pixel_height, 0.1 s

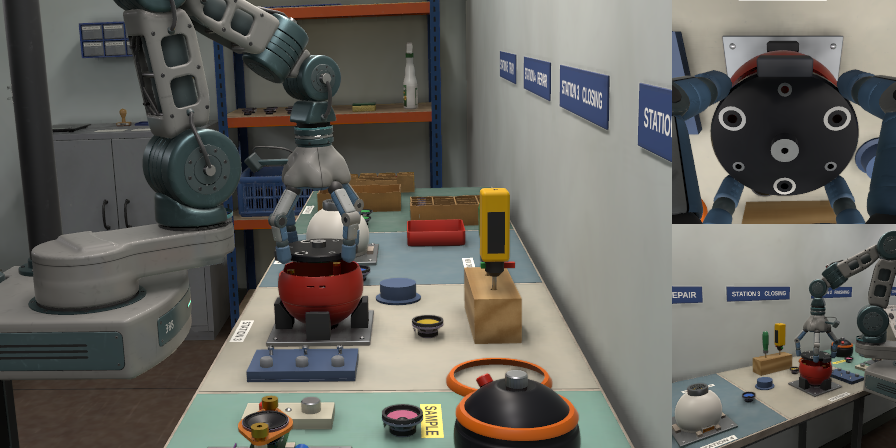R -39 327 1423, 0 100 0, 76 -1 65, 118, tips 0 -68 157, 69 0 157, 0 69 157, -68 0 157. Base. Camera 467, -1 20 98, 100 4 0

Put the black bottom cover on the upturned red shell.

R318247136500500500485t500507500i487500500m500487500r512500500 B500500500
